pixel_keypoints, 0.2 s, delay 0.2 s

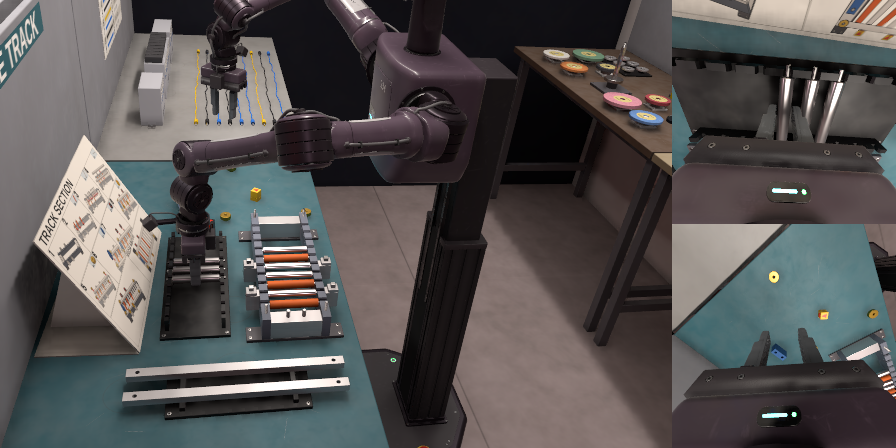R -299 -301 1698, -8 84 53, 93 25 -26, 40. L -307 113 1387, -8 84 54, -16 -54 83, 22. Base. Camera 898, 8 -84 -53

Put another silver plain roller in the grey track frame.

R388267500378328500398335500 L359511502360575496361583509 B500500500
